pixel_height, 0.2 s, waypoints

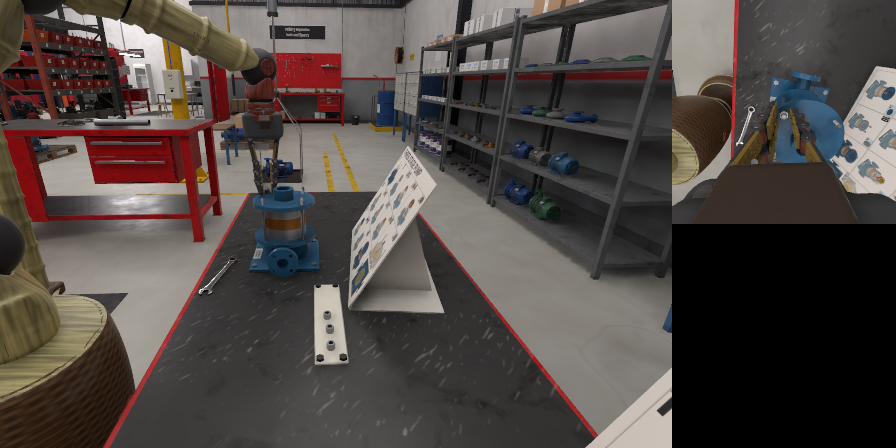R -176 251 924, 1 100 0, 96 -1 29, 20. Camera 435, 0 36 93, 100 -1 0

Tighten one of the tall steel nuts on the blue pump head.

R266184184501504499489
